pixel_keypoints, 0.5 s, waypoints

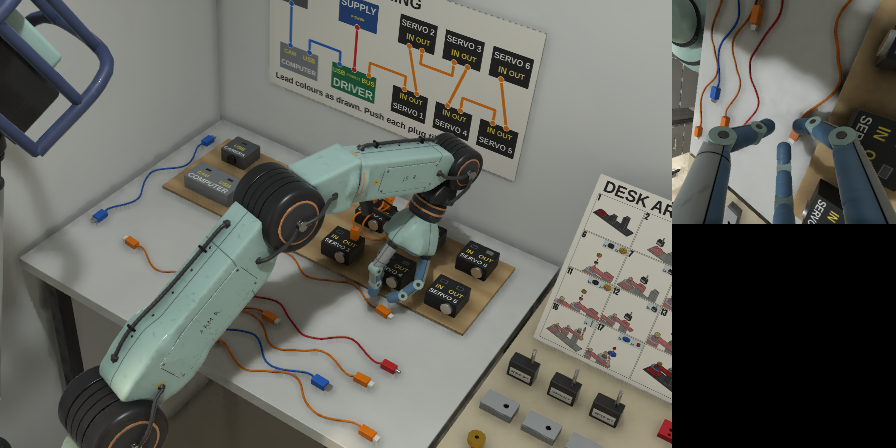R 78 110 1587, -44 84 30, 61 4 79, 25, tips 0 -20 147, 18 10 147, -18 10 147. Base. Camera 1152, 5 -77 -64

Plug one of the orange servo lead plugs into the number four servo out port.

R558491520540596498543591506t500500500i500500500m500500500
